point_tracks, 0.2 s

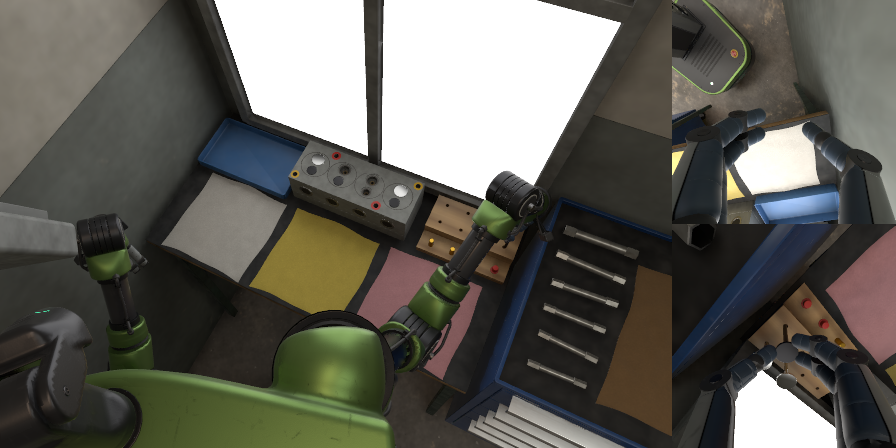R 412 13 1186, 7 43 90, -90 41 -13, 17, tips 0 -16 145, 12 17 146, -12 19 147. L -481 74 1210, 7 44 90, -69 -63 36, 40, tips 0 29 146, 12 -28 147, -12 -28 147. Base. Camera 1247, -7 -44 -90
0: (528.2, 204.5, 1.078)
1: (521.2, 225.5, 1.188)
2: (507.4, 232.2, 1.184)
3: (0.000, -0.016, 0.145)
4: (0.012, 0.017, 0.146)
5: (-0.012, 0.019, 0.147)
10: (106.3, 233.0, 1.103)
11: (123.3, 246.1, 1.221)
12: (137.3, 262.8, 1.200)
13: (0.000, 0.029, 0.146)
14: (0.012, -0.028, 0.147)
15: (-0.012, -0.028, 0.147)
base: (0.000, 0.000, 0.000)

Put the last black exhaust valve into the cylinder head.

0: (532.4, 196.5, 1.048)
1: (522.0, 220.2, 1.157)
2: (513.5, 224.3, 1.154)
3: (0.000, -0.008, 0.142)
4: (0.012, 0.011, 0.144)
5: (-0.012, 0.010, 0.144)
10: (106.2, 233.0, 1.103)
11: (123.3, 246.2, 1.221)
12: (137.3, 262.8, 1.200)
